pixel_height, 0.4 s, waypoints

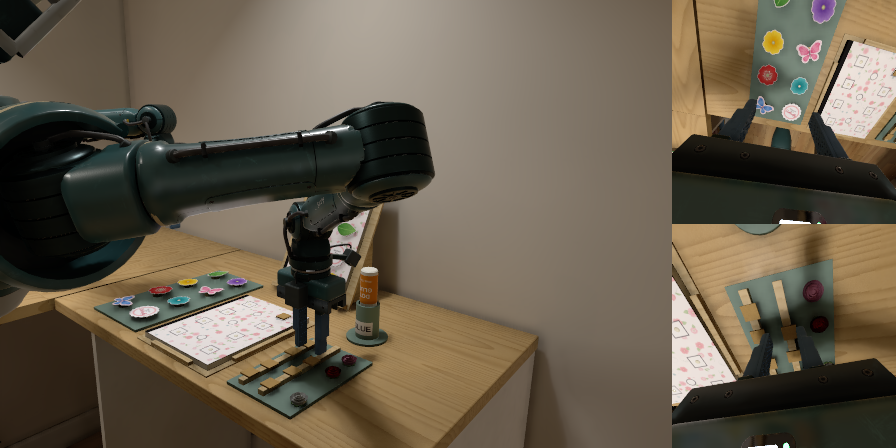R -35 378 751, 0 100 1, 78 1 -63, 33. L -363 236 1021, 0 100 0, 77 0 -63, 72. Base. Camera 419, 0 23 97, 100 -2 0

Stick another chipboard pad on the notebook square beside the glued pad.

R311348032499500500500 L163219182500500500500 B500500500
